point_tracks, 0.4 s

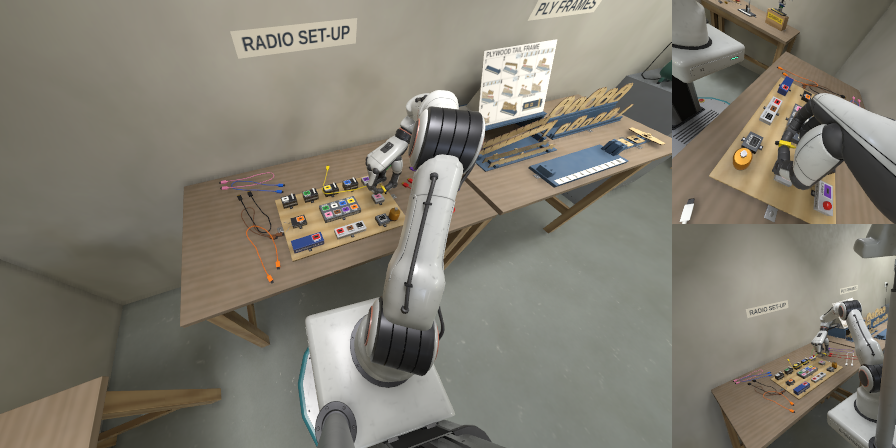R 176 -119 843, 8 74 67, -93 30 -22, 0, tips 24 54 154, 26 78 156, 9 64 89, -14 61 79, -31 59 72. Base. Camera 715, 0 -58 -81
0: (384.0, 162.1, 0.762)
1: (384.2, 190.7, 0.845)
2: (379.5, 192.1, 0.841)
3: (0.024, 0.054, 0.154)
4: (0.026, 0.078, 0.156)
5: (0.009, 0.064, 0.089)
6: (-0.014, 0.061, 0.079)
7: (-0.031, 0.059, 0.072)
base: (0.000, 0.000, 0.000)

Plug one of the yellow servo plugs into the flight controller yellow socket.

0: (383.2, 169.8, 0.816)
1: (384.8, 197.3, 0.891)
2: (380.3, 198.7, 0.887)
3: (0.025, 0.061, 0.151)
4: (0.027, 0.073, 0.153)
6: (-0.014, 0.060, 0.079)
7: (-0.030, 0.059, 0.072)
